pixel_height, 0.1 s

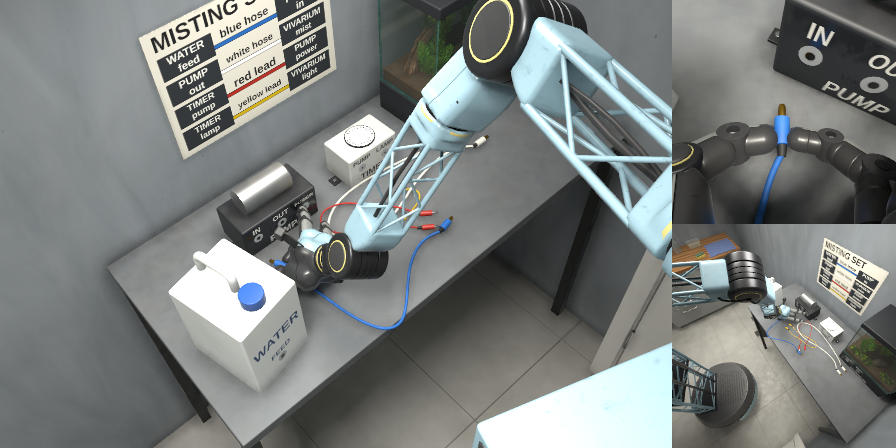R -200 1096 788, -59 67 45, 49 -14 86, 7, tips 0 -18 158, 30 119 162, 0 13 160, -30 123 158. Camera 1106, -6 78 63, 100 8 0

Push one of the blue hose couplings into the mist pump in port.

R281265006495499502493t500515491i500492506m500476485r500492506
